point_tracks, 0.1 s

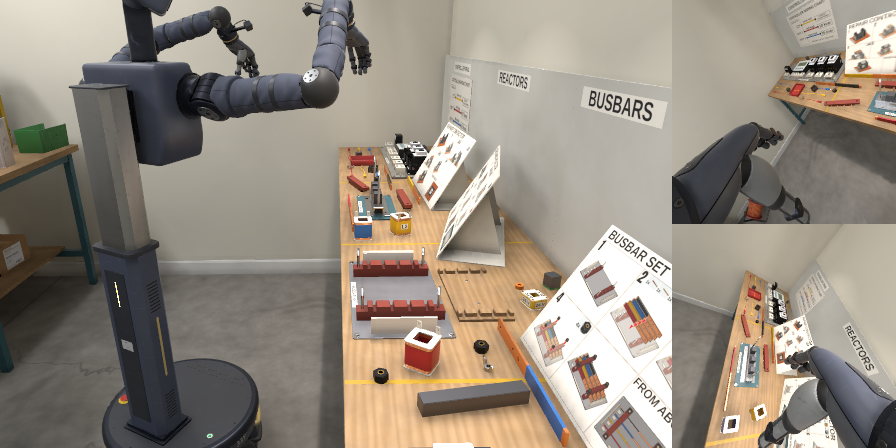R 38 -454 1453, 1 93 36, 46 -32 83, 96, tips 15 -12 123, 21 106 124, 4 106 125, -13 107 122, -28 104 102. L -324 -537 1775, 1 93 36, -45 32 -83, 96, tips 15 12 123, 21 -106 124, 4 -106 125, -13 -107 122, -28 -104 102. Base. Camera 1464, -1 -93 -36
0: (347.6, 27.4, 1.411)
1: (339.0, 72.0, 1.405)
2: (355.9, 69.5, 1.501)
3: (0.015, -0.012, 0.123)
4: (0.021, 0.106, 0.124)
5: (0.004, 0.106, 0.125)
6: (-0.013, 0.107, 0.122)
7: (-0.028, 0.104, 0.102)
10: (243.4, 40.5, 1.732)
11: (236.1, 76.8, 1.727)
12: (255.4, 74.6, 1.823)
13: (0.015, 0.012, 0.123)
14: (0.021, -0.106, 0.124)
15: (0.004, -0.106, 0.125)
16: (-0.013, -0.107, 0.122)
17: (-0.028, -0.104, 0.102)
base: (0.000, 0.000, 0.000)

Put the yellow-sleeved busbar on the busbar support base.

0: (347.6, 27.4, 1.410)
1: (339.0, 72.0, 1.405)
2: (355.9, 69.5, 1.501)
base: (0.063, 0.000, 0.000)
